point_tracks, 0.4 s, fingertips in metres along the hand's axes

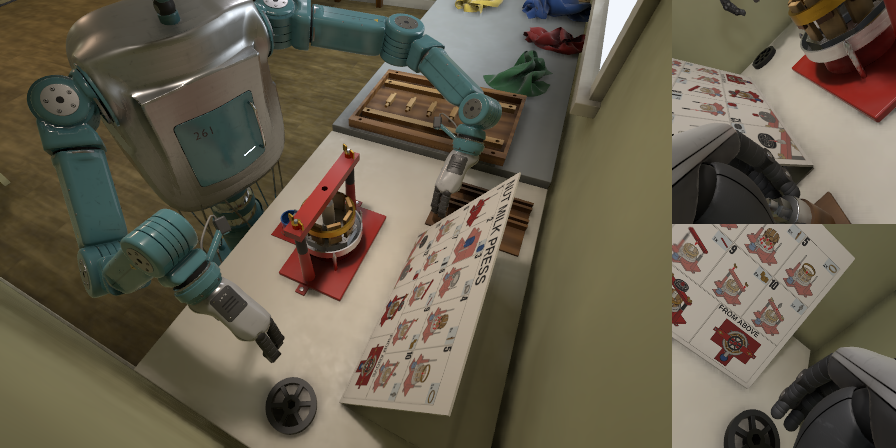R -121 183 569, 6 63 78, 79 44 -42, 33, tips 15 23 125, 21 71 125, 4 71 125. L 252 -45 842, 6 63 78, 48 -70 53, 21, tips 15 -29 124, 21 -64 125, 4 -65 125. Base. Camera 1482, -6 -63 -78
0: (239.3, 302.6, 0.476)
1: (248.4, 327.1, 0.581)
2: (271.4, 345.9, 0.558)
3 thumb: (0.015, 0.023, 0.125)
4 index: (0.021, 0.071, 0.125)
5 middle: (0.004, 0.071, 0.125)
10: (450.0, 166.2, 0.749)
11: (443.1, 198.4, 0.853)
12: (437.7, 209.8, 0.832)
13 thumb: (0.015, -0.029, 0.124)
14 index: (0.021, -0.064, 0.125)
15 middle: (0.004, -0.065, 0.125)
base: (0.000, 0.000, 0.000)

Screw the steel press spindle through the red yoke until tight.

0: (239.2, 302.6, 0.476)
1: (248.3, 327.0, 0.581)
2: (271.5, 346.0, 0.558)
3 thumb: (0.015, 0.022, 0.125)
10: (450.9, 154.3, 0.723)
11: (442.5, 191.1, 0.823)
12: (439.1, 198.4, 0.809)
13 thumb: (0.017, -0.043, 0.120)
14 index: (0.020, -0.054, 0.122)
15 middle: (0.004, -0.061, 0.124)
